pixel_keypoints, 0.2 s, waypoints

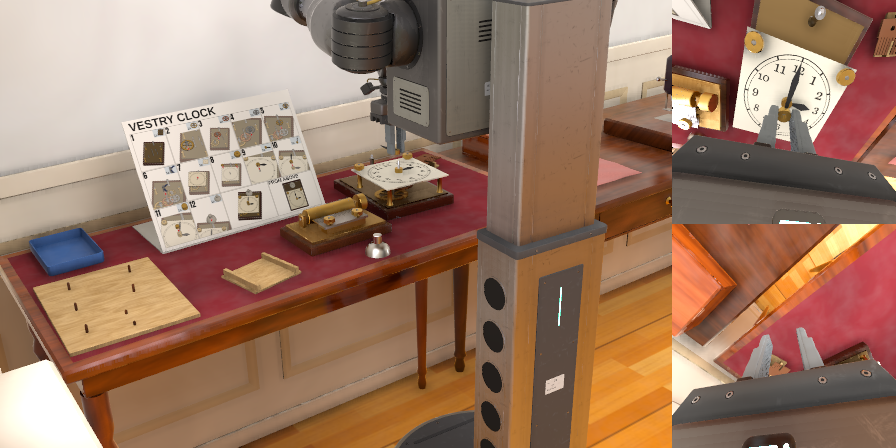R 383 -272 2083, 6 92 40, 12 39 -91, 35. L 142 -181 1937, 5 92 40, 83 -26 49, 17. Base. Camera 738, -5 -92 -39

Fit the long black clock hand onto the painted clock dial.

R648271500645336500651344500 L559316503564388501557391505 B500500500
